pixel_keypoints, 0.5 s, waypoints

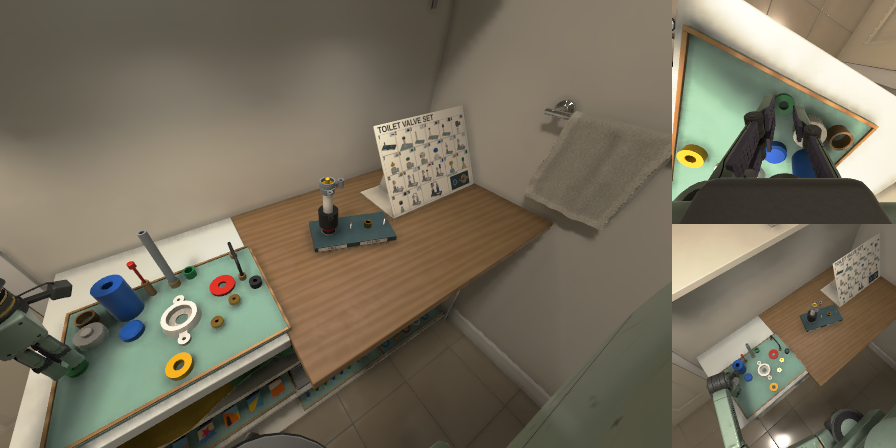R -500 245 464, 0 77 64, -86 -33 40, 22. Base. Camera 1342, 0 -76 -64

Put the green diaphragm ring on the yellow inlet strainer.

R186662544244724525227693547
